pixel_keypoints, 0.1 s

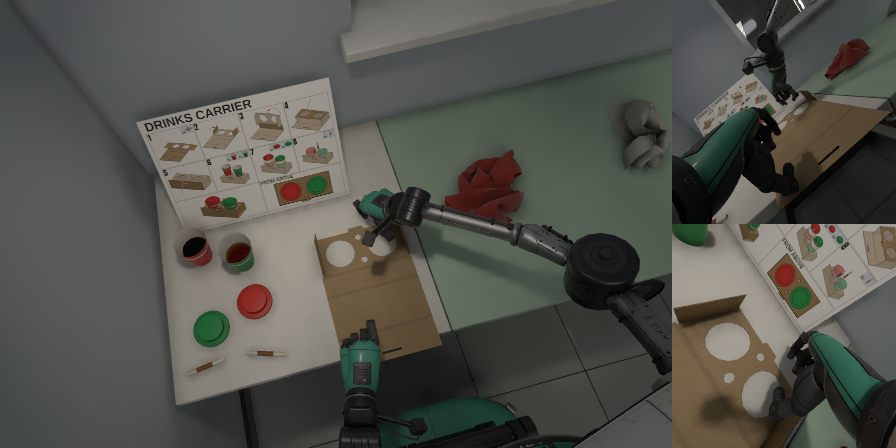R 92 7 1100, 11 49 86, -64 -63 44, 31, tips 16 15 107, 16 79 107, 6 43 74, -10 40 66, -21 39 60. L 70 250 970, 7 -11 99, 0 99 11, 30, tips 16 -16 107, 16 -78 108, 6 -44 74, -10 -40 66, -22 -39 60. Base. Camera 1035, -5 -42 -90

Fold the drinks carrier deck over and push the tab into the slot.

R534466512544518509528495512t500500500m500500500r500500500l500500500 L540738516537715515536677512t500500500m500500499r500500499l500501500 B500500500
